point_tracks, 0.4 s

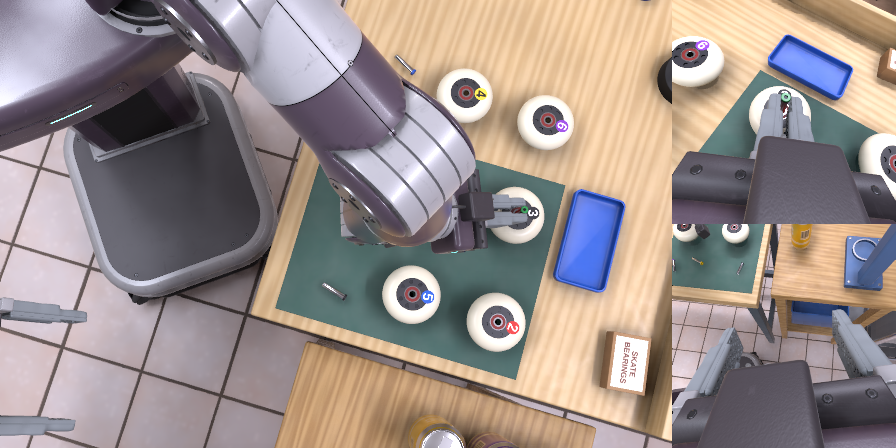R -271 145 712, 74 18 65, -3 97 -24, 94. L 223 -16 908, 83 -1 55, 9 99 -12, 9. Camera 968, 1 -14 -99
0: (-69.9, 362.0, 0.634)
1: (69.9, 311.5, 0.726)
2: (56.1, 428.2, 0.699)
10: (439.8, 210.9, 0.841)
11: (512.3, 221.6, 0.906)
12: (509.5, 199.2, 0.909)

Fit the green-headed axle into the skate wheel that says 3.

0: (-70.0, 361.9, 0.634)
1: (69.9, 311.5, 0.726)
2: (56.0, 428.1, 0.699)
10: (439.2, 211.3, 0.845)
11: (511.3, 221.1, 0.910)
12: (508.7, 200.6, 0.913)
